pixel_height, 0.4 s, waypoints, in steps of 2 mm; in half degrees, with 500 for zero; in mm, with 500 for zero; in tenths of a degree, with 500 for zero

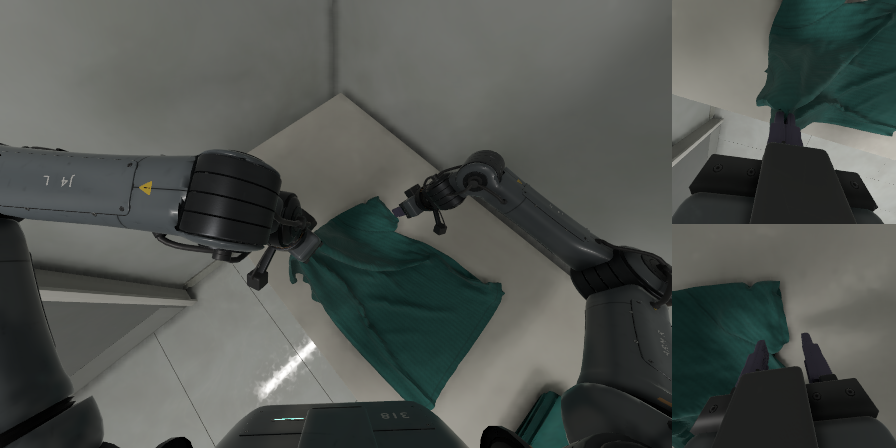R 216 651 309, -18 95 25, 82 0 57, 49. L -67 470 134, 9 99 10, 77 0 -64, 3. Base. Camera 752, 0 93 36, 100 0 0

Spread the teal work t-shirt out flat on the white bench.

R387200037492492494497 L304244141500500500498 B500500500
